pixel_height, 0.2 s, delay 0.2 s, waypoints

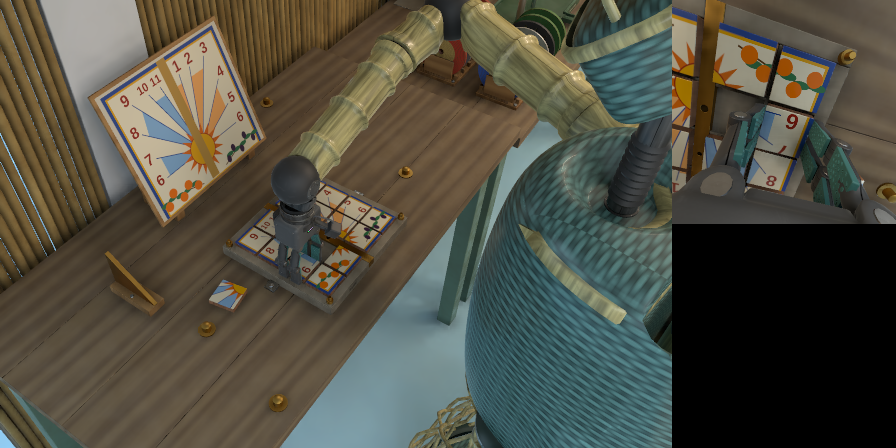R -69 1053 851, 0 100 0, -56 0 -83, 56. Base. Camera 1095, 0 74 67, 100 0 0

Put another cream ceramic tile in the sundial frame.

R299261042499500500498 B500500500
